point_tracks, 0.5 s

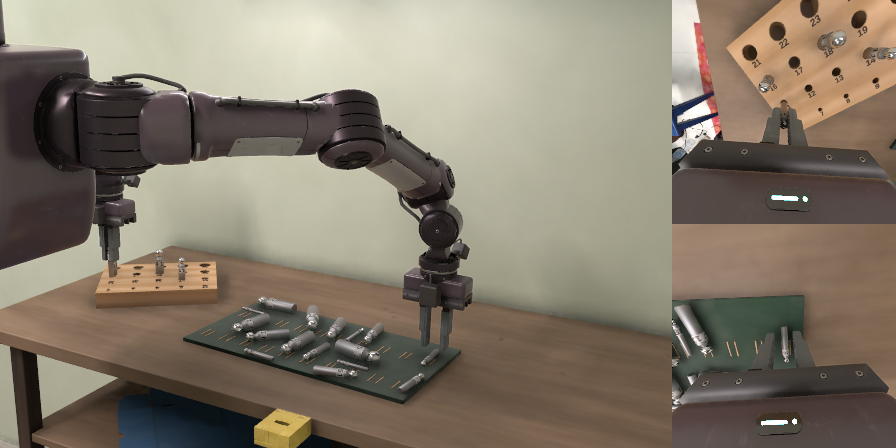R 173 204 1391, -2 97 26, 88 14 -46, 24. L -473 64 1667, -2 97 25, 88 14 -45, 9. Base. Camera 586, 2 -97 -25
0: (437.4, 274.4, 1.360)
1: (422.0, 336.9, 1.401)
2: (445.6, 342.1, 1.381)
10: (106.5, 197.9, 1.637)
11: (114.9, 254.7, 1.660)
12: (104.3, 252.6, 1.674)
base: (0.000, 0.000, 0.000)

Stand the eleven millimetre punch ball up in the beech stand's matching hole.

0: (436.9, 276.1, 1.361)
1: (422.0, 338.7, 1.401)
2: (445.5, 343.8, 1.381)
10: (106.3, 200.9, 1.637)
11: (113.0, 257.3, 1.663)
12: (105.8, 255.8, 1.672)
